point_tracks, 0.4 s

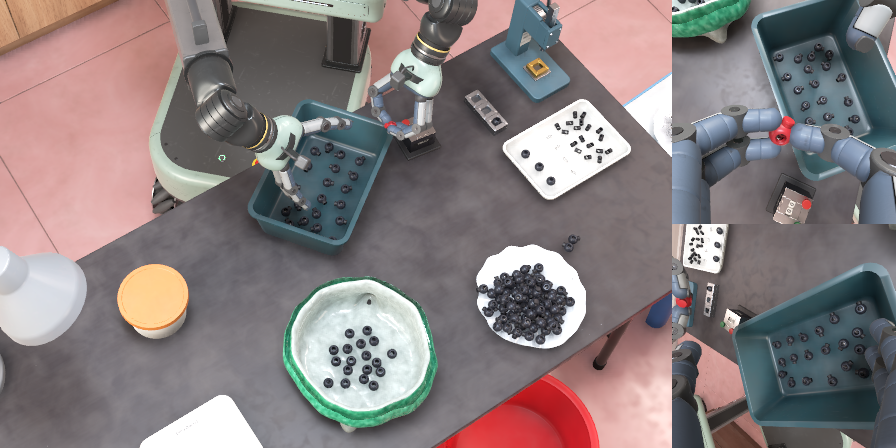R -24 -102 1787, 60 24 76, -50 85 12, 126, tips 0 -75 146, 12 74 147, -12 74 147. L 89 -160 1817, -38 75 53, -73 -60 32, 4, tips 0 12 129, 12 -10 130, -12 -9 130. Camera 2423, 1 -49 -87
0: (274.3, 139.7, 1.695)
1: (343.1, 123.3, 1.777)
2: (298.7, 199.3, 1.796)
3: (0.000, -0.075, 0.146)
4: (0.012, 0.074, 0.147)
5: (-0.012, 0.074, 0.147)
10: (418.2, 68.9, 1.752)
11: (382.5, 123.9, 1.820)
12: (393.3, 132.1, 1.813)
13: (0.000, 0.012, 0.129)
14: (0.012, -0.010, 0.130)
15: (-0.012, -0.009, 0.130)

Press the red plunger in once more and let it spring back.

0: (257.8, 141.8, 1.686)
1: (314.2, 127.2, 1.793)
2: (285.3, 209.3, 1.772)
10: (399.4, 85.1, 1.760)
11: (364.2, 133.9, 1.838)
12: (370.0, 142.1, 1.828)
13: (0.000, -0.001, 0.121)
14: (0.012, 0.004, 0.122)
15: (-0.012, 0.003, 0.123)
